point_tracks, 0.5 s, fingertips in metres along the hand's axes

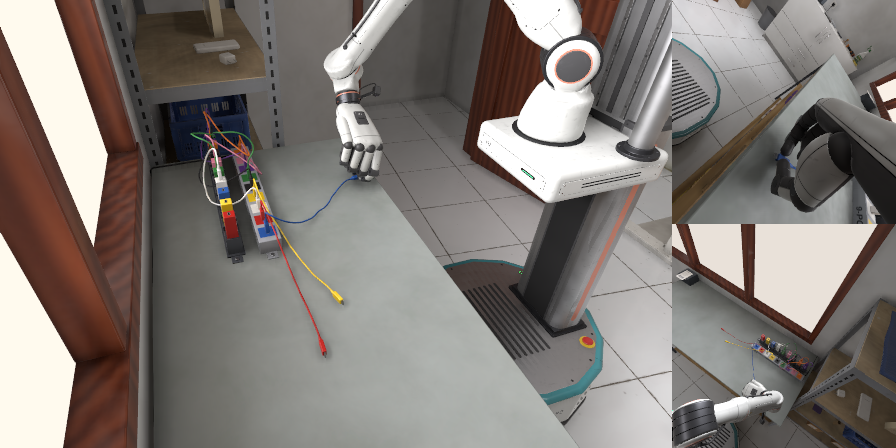R 55 -124 1226, -19 84 51, 49 53 -69, 0, tips 24 52 154, 26 80 156, 9 61 96, -14 56 87, -30 56 78. Base. Camera 651, 0 -80 -61
0: (365.1, 135.8, 1.165)
1: (353.3, 175.6, 1.233)
2: (357.1, 179.0, 1.219)
3 thumb: (0.024, 0.052, 0.154)
4 index: (0.026, 0.080, 0.156)
5 middle: (0.009, 0.061, 0.096)
6 ring: (-0.014, 0.056, 0.087)
7 little: (-0.030, 0.056, 0.078)
base: (0.000, 0.000, 0.000)

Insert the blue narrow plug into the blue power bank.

0: (365.1, 134.3, 1.162)
1: (353.4, 174.3, 1.230)
2: (357.2, 177.7, 1.217)
3 thumb: (0.025, 0.054, 0.154)
4 index: (0.027, 0.078, 0.155)
5 middle: (0.009, 0.063, 0.096)
6 ring: (-0.014, 0.058, 0.084)
7 little: (-0.030, 0.057, 0.077)
